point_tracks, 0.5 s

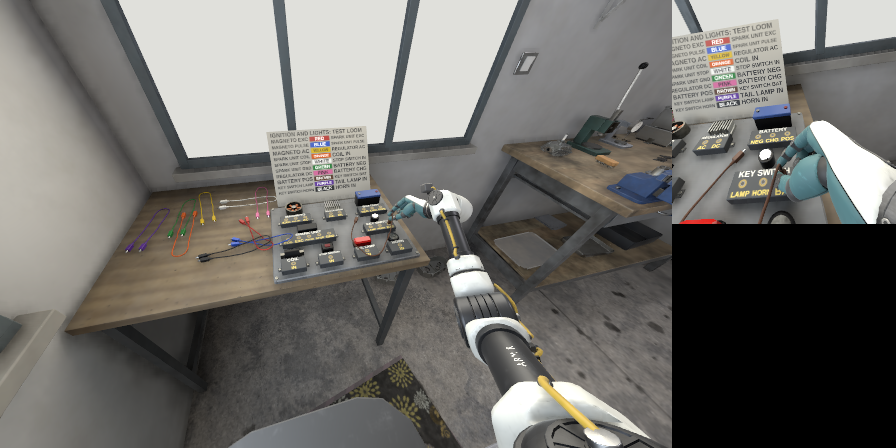R 202 -30 815, -71 48 52, 8 -68 73, 1, tips 15 34 124, 16 57 126, 7 43 74, -10 40 66, -21 39 59. Base. Camera 594, 2 -74 -67
0: (420.4, 196.9, 0.752)
1: (390.8, 216.5, 0.807)
2: (390.2, 212.8, 0.822)
3: (0.015, 0.034, 0.124)
4: (0.016, 0.057, 0.126)
5: (0.007, 0.043, 0.074)
6: (-0.010, 0.040, 0.066)
7: (-0.021, 0.039, 0.059)
base: (0.000, 0.000, 0.000)

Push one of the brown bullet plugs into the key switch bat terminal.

0: (420.0, 199.5, 0.757)
1: (390.6, 218.7, 0.812)
2: (390.0, 215.2, 0.827)
3: (0.016, 0.041, 0.122)
4: (0.017, 0.050, 0.123)
5: (0.007, 0.043, 0.071)
6: (-0.010, 0.040, 0.063)
7: (-0.021, 0.039, 0.056)
